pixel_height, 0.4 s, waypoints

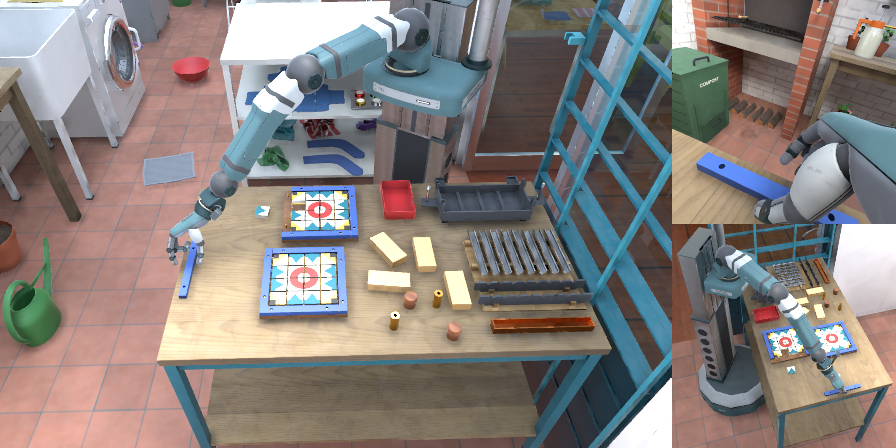R -410 1029 918, 1 87 -48, -100 0 -3, 31, tips 15 15 125, 15 78 125, 7 43 74. Base. Camera 1067, 0 70 72, 100 0 0

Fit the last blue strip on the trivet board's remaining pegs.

R186260031500500500495t500505500i500495500m500501499 B500500500
